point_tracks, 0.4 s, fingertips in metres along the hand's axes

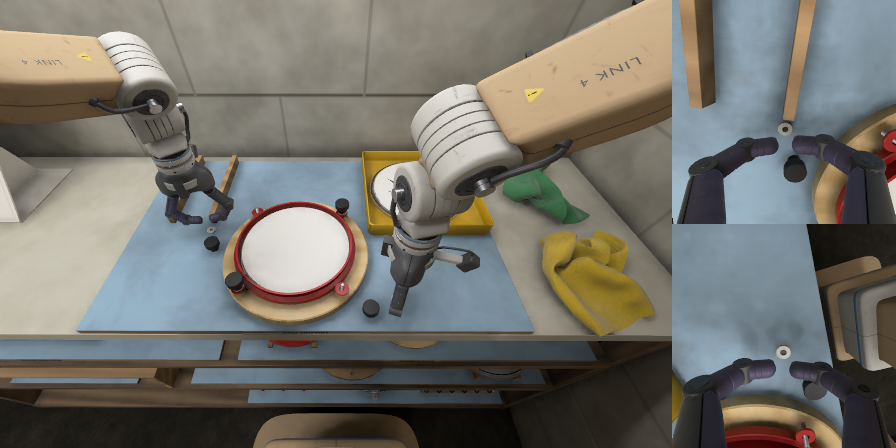R 106 117 490, 0 66 75, -32 71 -63, 12, tips 0 -16 128, 0 13 128. L -267 -2 594, 0 66 75, 98 -14 12, 12, tips 0 16 128, 0 -13 128. Base. Head 0 49. Camera 484, 0 -66 -75
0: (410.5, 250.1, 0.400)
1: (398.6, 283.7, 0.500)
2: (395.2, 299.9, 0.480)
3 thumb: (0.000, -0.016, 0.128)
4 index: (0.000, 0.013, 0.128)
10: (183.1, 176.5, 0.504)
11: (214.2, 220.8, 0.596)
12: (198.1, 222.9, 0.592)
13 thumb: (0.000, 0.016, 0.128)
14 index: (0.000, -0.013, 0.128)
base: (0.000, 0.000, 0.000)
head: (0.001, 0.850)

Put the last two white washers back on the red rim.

0: (407.4, 260.4, 0.418)
1: (396.9, 288.5, 0.521)
2: (392.6, 308.6, 0.496)
3 thumb: (0.000, -0.019, 0.130)
4 index: (0.000, 0.018, 0.130)
10: (188.9, 187.7, 0.523)
11: (220.3, 228.5, 0.616)
12: (200.9, 231.1, 0.611)
13 thumb: (0.000, 0.019, 0.130)
14 index: (0.000, -0.018, 0.130)
head: (0.003, 0.851)
